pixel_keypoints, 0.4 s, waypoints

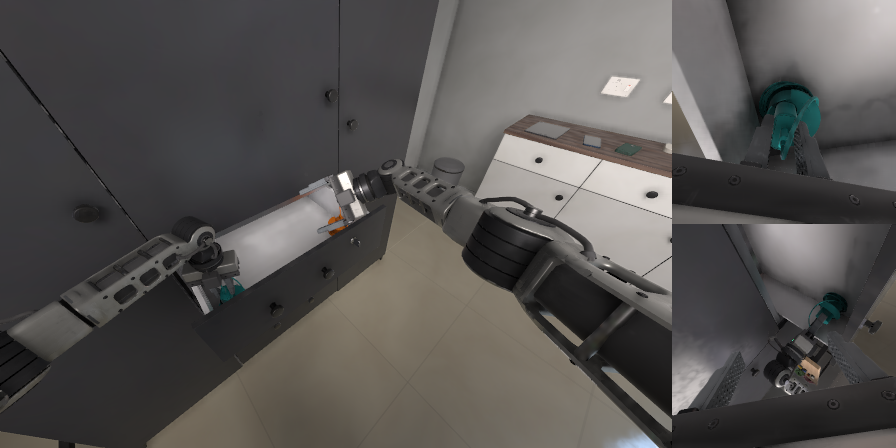R -55 -33 587, -89 35 30, 40 91 13, 94. L -293 175 617, -2 74 67, 95 -20 25, 24. Base. Head 6 42. Camera 624, 0 -74 -67

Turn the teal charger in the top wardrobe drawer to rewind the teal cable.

L377554507398595503386599510 B500500500 E500500
